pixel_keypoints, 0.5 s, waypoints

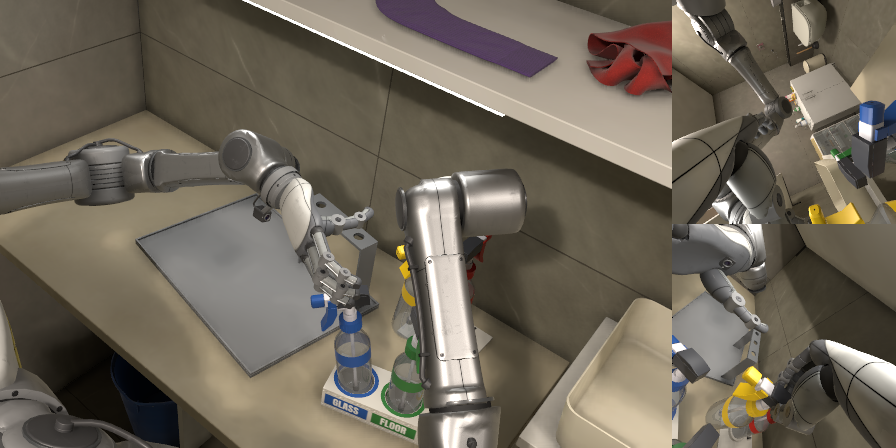R 151 25 1033, 11 61 79, -29 -74 61, 17, tips 15 31 134, 25 64 135, 7 64 134, -11 47 60. L 46 48 975, 93 35 11, 12 -58 81, 104, tips 6 39 115, 25 -142 112, 7 -143 112, -11 -143 108. Base. Camera 976, 10 -77 -63

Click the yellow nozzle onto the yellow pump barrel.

R609460487583532502580513489t501531488i497484494m499488494r500499500 L488515535566521533564596533t500501500i500500500m500500500r500500500 B500500500
